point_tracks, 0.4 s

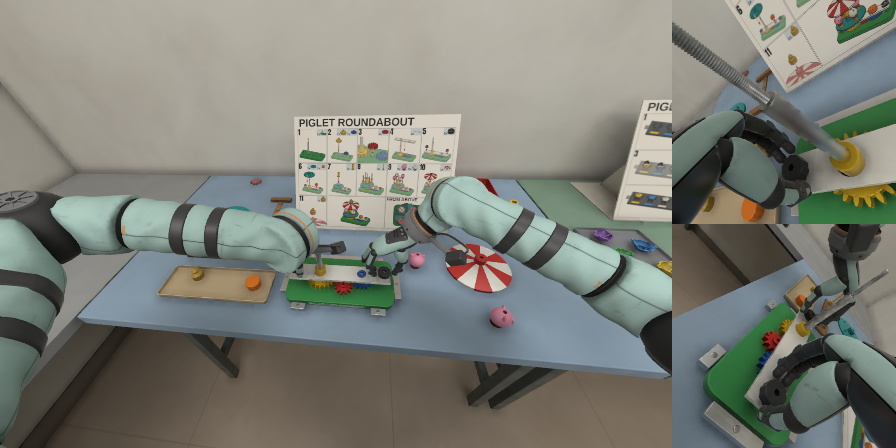R 102 98 503, 5 75 66, -99 -5 13, 30, tips 12 18 104, 20 61 105, 5 61 106. L -86 91 524, 5 74 67, 38 60 -70, 31, tips 13 -18 105, 20 -61 105, 5 -61 105. Base. Head 11 26. Camera 470, -5 -74 -67
0: (388.8, 227.7, 0.423)
1: (395.7, 270.5, 0.499)
2: (371.2, 268.7, 0.506)
3: (0.012, 0.018, 0.104)
4: (0.020, 0.061, 0.105)
5: (0.005, 0.061, 0.106)
10: (285.5, 223.8, 0.444)
11: (299.0, 273.1, 0.506)
12: (292.8, 256.3, 0.542)
13: (0.013, -0.018, 0.105)
14: (0.020, -0.061, 0.105)
15: (0.005, -0.061, 0.105)
base: (0.000, 0.000, 0.000)
head: (0.189, 0.457)

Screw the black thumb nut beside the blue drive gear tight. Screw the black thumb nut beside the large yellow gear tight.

0: (388.4, 227.9, 0.423)
1: (392.6, 270.5, 0.500)
2: (373.5, 269.1, 0.505)
3: (0.012, 0.024, 0.105)
4: (0.020, 0.056, 0.105)
5: (0.005, 0.055, 0.106)
10: (285.2, 224.0, 0.444)
11: (298.0, 271.6, 0.510)
12: (293.0, 258.0, 0.538)
13: (0.013, -0.023, 0.105)
14: (0.020, -0.056, 0.105)
15: (0.005, -0.056, 0.105)
